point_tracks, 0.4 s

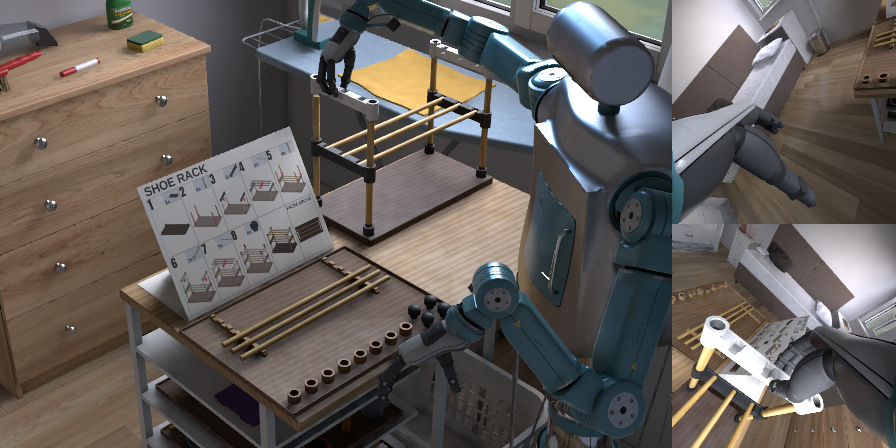R 3 -305 2427, -1 87 50, -73 33 -59, 14, tips 15 31 124, 24 60 126, 7 61 125. L 135 267 1727, 0 85 52, 98 -9 15, 96, tips 15 12 123, 21 -106 124, 4 -106 125. Base. Camera 1362, 0 -85 -52
0: (336.8, 37.1, 2.368)
1: (342.0, 85.8, 2.438)
2: (330.8, 89.8, 2.417)
3: (0.015, 0.031, 0.124)
4: (0.024, 0.060, 0.126)
5: (0.007, 0.061, 0.125)
10: (422.7, 329.6, 1.665)
11: (454.4, 385.5, 1.736)
12: (384.1, 393.6, 1.719)
13: (0.015, 0.012, 0.123)
14: (0.021, -0.106, 0.124)
15: (0.004, -0.106, 0.125)
base: (0.000, 0.000, 0.000)

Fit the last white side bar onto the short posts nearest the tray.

0: (336.2, 41.0, 2.376)
1: (339.2, 90.9, 2.439)
2: (332.5, 93.1, 2.427)
3: (0.018, 0.053, 0.116)
4: (0.022, 0.048, 0.121)
5: (0.006, 0.052, 0.121)
10: (422.8, 329.8, 1.665)
11: (454.5, 385.7, 1.736)
12: (384.2, 393.8, 1.719)
